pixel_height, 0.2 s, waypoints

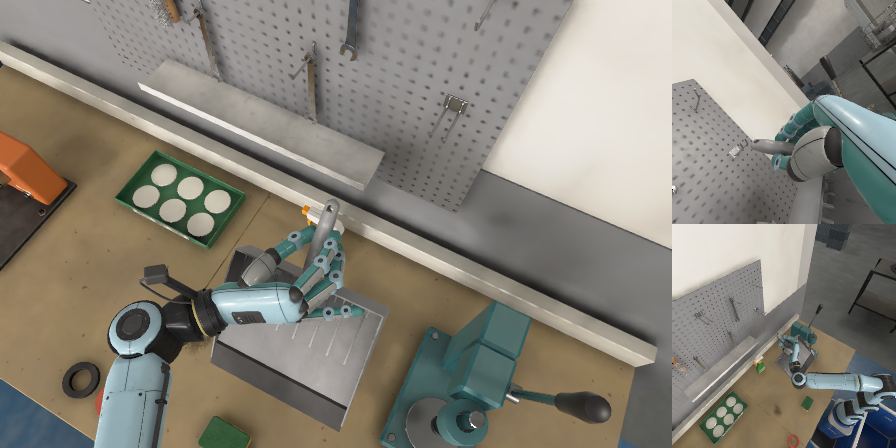R -22 590 263, 54 10 84, 83 -23 -51, 16, tips 20 48 147, 27 83 152, 4 80 146, -15 67 139, -45 147 101. Camera 1093, 1 90 44, 100 -1 0

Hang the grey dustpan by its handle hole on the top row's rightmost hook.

R340202600497491498485t502526489i499488497m501488495r501490494l503497503
